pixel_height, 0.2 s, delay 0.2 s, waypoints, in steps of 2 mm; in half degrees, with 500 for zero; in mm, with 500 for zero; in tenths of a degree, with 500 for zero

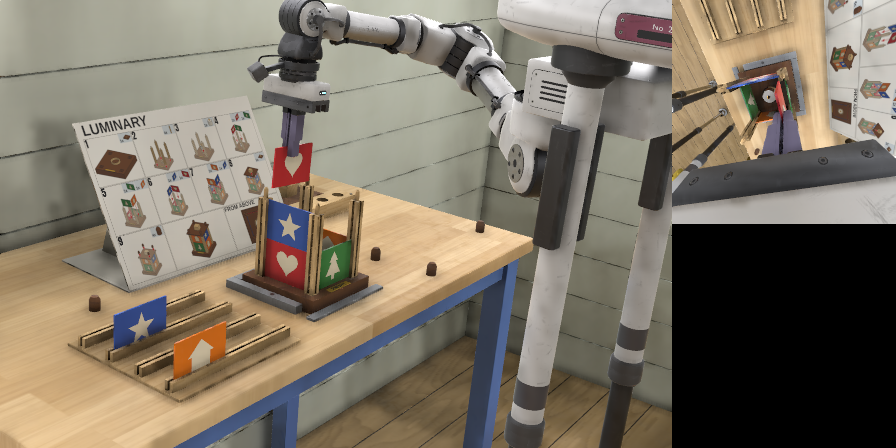R -48 422 1570, -4 100 -6, -80 0 61, 2. Base. Camera 1509, 2 33 94, 100 -7 0

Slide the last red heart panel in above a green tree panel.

R285151540501500500498 B500500500
